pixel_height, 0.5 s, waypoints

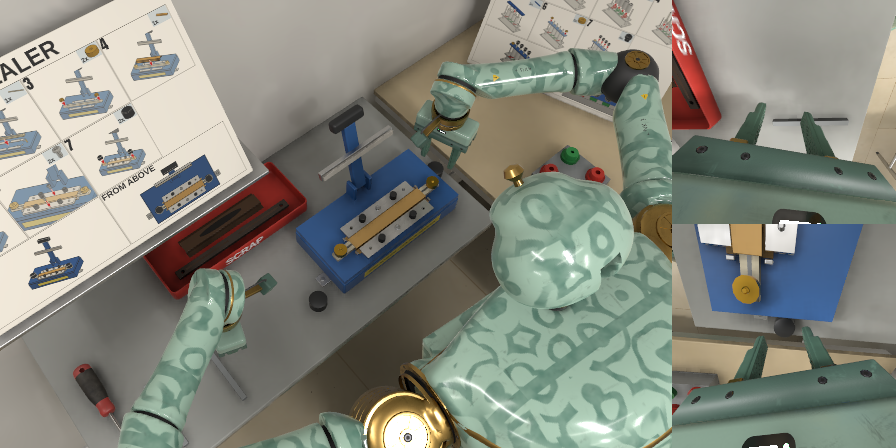R 215 1031 737, 0 100 0, -85 0 52, 50. L -185 1040 364, -8 99 8, 36 11 -93, 50. Base. Camera 1096, 1 87 49, 100 -1 0

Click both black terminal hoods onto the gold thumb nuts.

R438155065 L285305055490592499500 B500500500
